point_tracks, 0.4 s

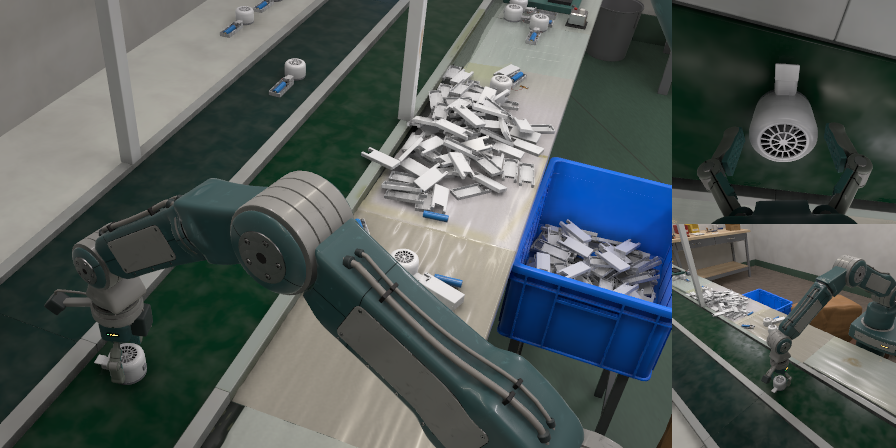R -306 200 1098, -4 79 61, 12 -61 79, 65. Base. Camera 868, 4 -79 -61
0: (115.3, 299.7, 1.025)
1: (116.9, 381.2, 1.065)
2: (136.3, 337.7, 1.132)
base: (0.000, 0.000, 0.000)

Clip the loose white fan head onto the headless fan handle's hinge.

0: (115.2, 299.4, 1.023)
1: (122.9, 381.2, 1.064)
2: (130.7, 337.1, 1.131)
